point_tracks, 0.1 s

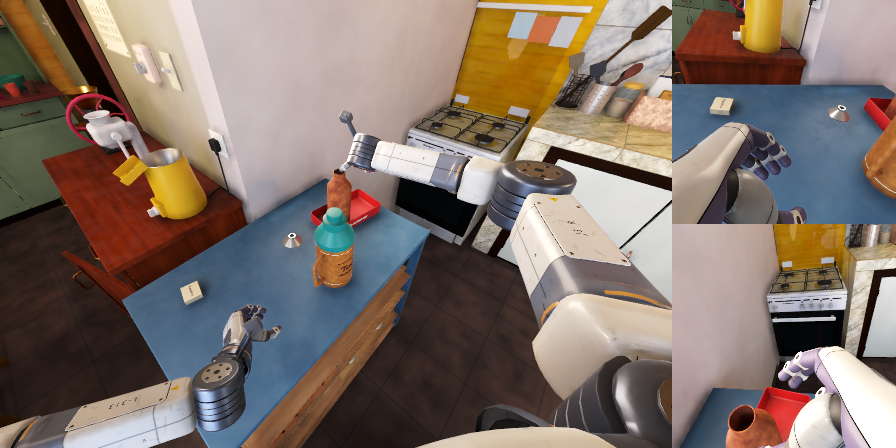R 56 -187 819, -43 17 88, 77 -43 46, 73, tips 15 3 124, 24 91 126, 6 90 125, -10 41 64, -21 39 58. L -159 228 619, 46 15 87, 76 44 -48, 44, tips 15 -17 124, 21 -76 125, 4 -76 125, -13 -77 121, -28 -79 109. Base. Head -21 43. Camera 1469, 0 -73 -68
0: (374.9, 146.4, 0.713)
1: (341.7, 168.0, 0.797)
2: (363.8, 158.2, 0.840)
3: (0.015, 0.003, 0.124)
4: (0.024, 0.091, 0.126)
5: (0.006, 0.090, 0.125)
6: (-0.010, 0.041, 0.064)
7: (-0.021, 0.039, 0.058)
10: (225.2, 330.2, 0.514)
11: (276.2, 328.4, 0.604)
12: (258.9, 311.7, 0.635)
13: (0.015, -0.017, 0.124)
14: (0.021, -0.076, 0.125)
15: (0.004, -0.076, 0.125)
16: (-0.013, -0.077, 0.121)
17: (-0.028, -0.079, 0.109)
base: (0.000, 0.000, 0.000)
head: (-0.368, 0.747)

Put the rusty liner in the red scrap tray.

0: (379.5, 143.0, 0.695)
1: (344.9, 165.5, 0.779)
2: (367.2, 155.7, 0.822)
7: (-0.022, 0.040, 0.059)
10: (225.2, 330.0, 0.514)
11: (276.2, 328.3, 0.604)
12: (258.8, 311.5, 0.634)
16: (-0.012, -0.077, 0.121)
17: (-0.027, -0.078, 0.110)
head: (-0.367, 0.747)
